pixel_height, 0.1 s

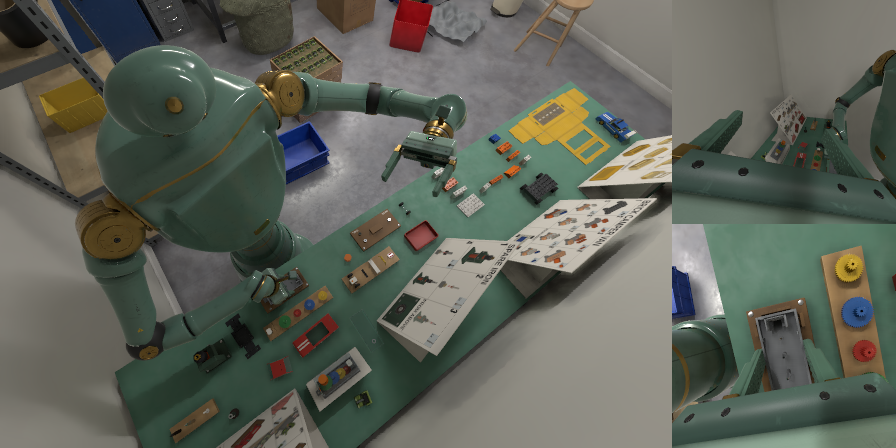R -156 1065 196, 26 95 19, 57 0 -82, 53. L 174 572 332, -51 7 -86, -80 34 50, 110. Base. Camera 1092, 2 93 38, 100 -2 0

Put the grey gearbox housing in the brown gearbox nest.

R285284027500500500515 L409181520 B500500500
